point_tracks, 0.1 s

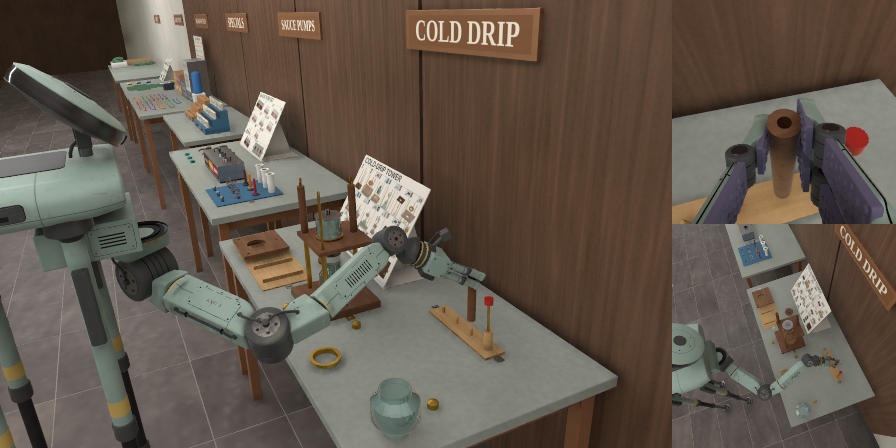R 345 133 1401, 89 37 28, 14 36 -92, 19. Base. Camera 854, -7 -92 -38
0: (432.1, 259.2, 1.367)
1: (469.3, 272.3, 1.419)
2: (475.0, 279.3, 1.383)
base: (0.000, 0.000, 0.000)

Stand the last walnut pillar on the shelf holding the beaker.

0: (432.1, 258.1, 1.366)
1: (470.0, 272.0, 1.414)
2: (474.3, 277.3, 1.386)
